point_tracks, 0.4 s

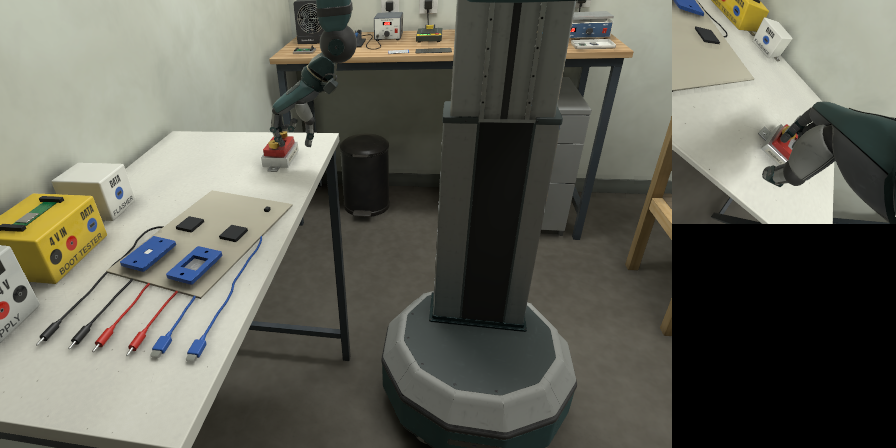R -96 -188 1103, 6 84 53, -99 -1 14, 30, tips 15 14 125, 14 75 125, 6 43 74. Base. Camera 1334, -7 -84 -53
0: (286.5, 88.1, 1.039)
1: (303.3, 140.3, 1.100)
2: (282.0, 140.5, 1.107)
3: (0.015, 0.014, 0.125)
4: (0.014, 0.075, 0.125)
5: (0.006, 0.043, 0.074)
base: (0.000, 0.000, 0.000)

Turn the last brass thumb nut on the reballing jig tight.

0: (274.8, 88.6, 1.045)
1: (292.8, 140.4, 1.105)
2: (270.6, 140.7, 1.113)
4: (0.015, 0.080, 0.125)
5: (0.006, 0.044, 0.073)
